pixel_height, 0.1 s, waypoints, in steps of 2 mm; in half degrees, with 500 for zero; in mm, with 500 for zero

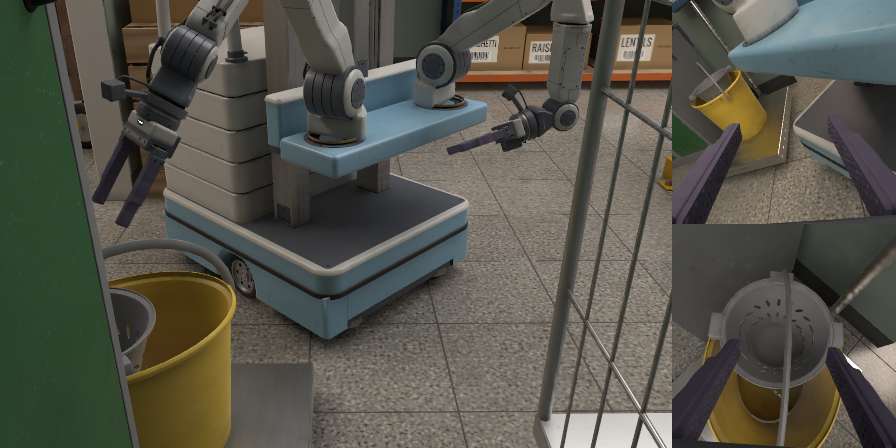R -326 382 846, -48 81 -33, -62 -5 78, 80. L 265 473 1343, -94 24 -23, -12 41 91, 80. Camera 925, 0 44 90, 100 1 0

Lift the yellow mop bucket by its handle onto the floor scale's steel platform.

R111203273500500499500 L458147226
